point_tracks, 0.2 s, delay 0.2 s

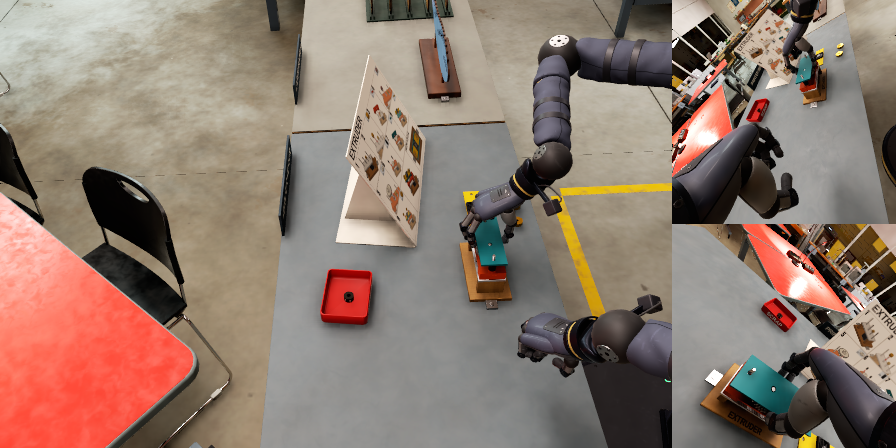R 323 31 1334, 6 70 71, -100 5 4, 51, tips 16 11 124, 24 77 125, 6 77 125, -10 43 56, -22 42 51. L 353 228 1055, 7 71 70, 57 55 -62, 13, tips 17 -27 106, 17 -68 108, 7 -43 74, -10 -40 66, -21 -39 59. Base. Camera 1923, -7 -71 -70
0: (493.3, 196.5, 1.249)
1: (503.6, 237.0, 1.332)
2: (470.0, 238.6, 1.335)
3: (0.016, 0.011, 0.124)
4: (0.024, 0.077, 0.125)
5: (0.006, 0.077, 0.125)
6: (-0.010, 0.043, 0.056)
7: (-0.022, 0.042, 0.051)
10: (557.1, 314.6, 0.972)
11: (552.2, 364.9, 1.045)
12: (537.0, 351.5, 1.066)
13: (0.017, -0.027, 0.106)
14: (0.017, -0.068, 0.108)
15: (0.007, -0.043, 0.074)
16: (-0.010, -0.040, 0.066)
17: (-0.021, -0.039, 0.059)
base: (0.000, 0.000, 0.000)

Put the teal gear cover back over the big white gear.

0: (494.5, 190.1, 1.236)
1: (506.9, 231.3, 1.320)
2: (468.9, 233.0, 1.323)
3: (0.016, 0.007, 0.124)
4: (0.024, 0.083, 0.125)
5: (0.006, 0.082, 0.125)
6: (-0.010, 0.043, 0.057)
7: (-0.022, 0.041, 0.052)
10: (557.0, 314.6, 0.972)
11: (552.1, 365.0, 1.045)
12: (536.9, 351.5, 1.066)
13: (0.018, -0.027, 0.106)
14: (0.018, -0.068, 0.108)
15: (0.007, -0.043, 0.075)
